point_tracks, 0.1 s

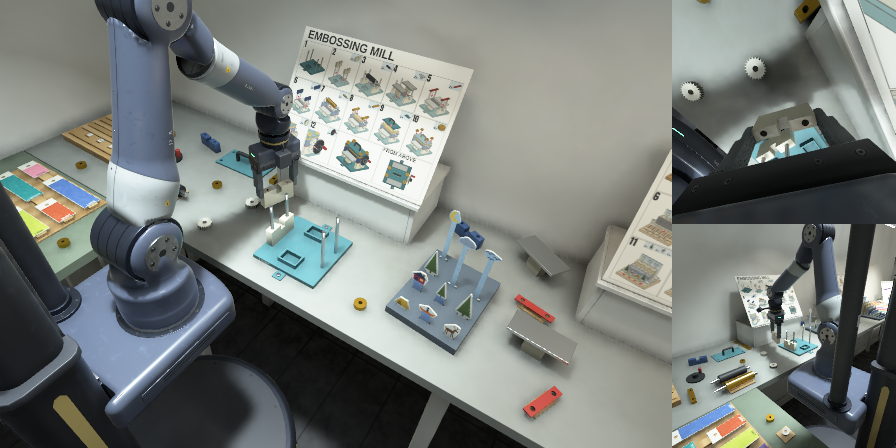R -143 -92 1015, -5 74 67, 78 -39 50, 83. Base. Camera 702, 5 -75 -66
0: (273.6, 141.6, 0.935)
1: (257.3, 192.3, 0.989)
2: (293.5, 177.7, 1.040)
base: (0.000, 0.000, 0.000)

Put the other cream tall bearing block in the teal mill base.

0: (273.3, 122.7, 0.902)
1: (258.2, 175.6, 0.958)
2: (292.0, 162.8, 1.005)
